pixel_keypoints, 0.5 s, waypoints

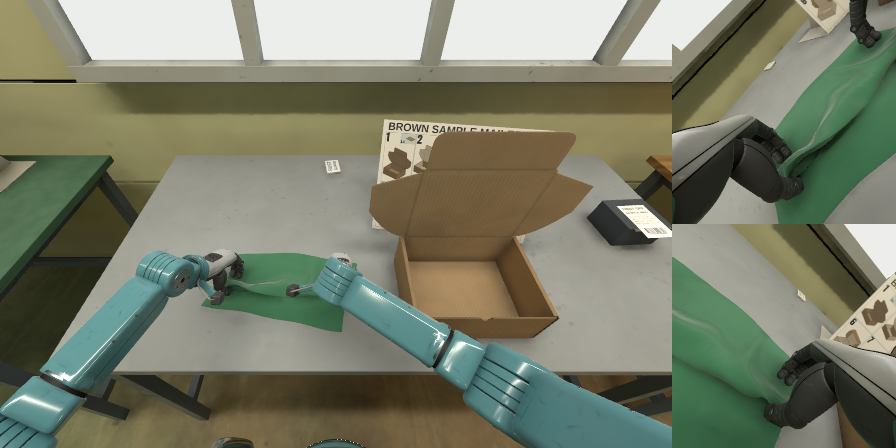R 3 151 714, 0 67 74, 15 -74 66, 39, tips 14 19 124, 21 74 125, 4 74 125. L -256 144 720, 0 67 75, -25 72 -65, 33, tips 15 -22 124, 21 -71 125, 4 -70 125. Base. Head 0 48. Camera 1466, 0 -67 -74

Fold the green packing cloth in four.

R501549504498624476504563529t503465497i499533498m500537498 L382544505385618473406559531t501536497i500463497m501462497 B500500500
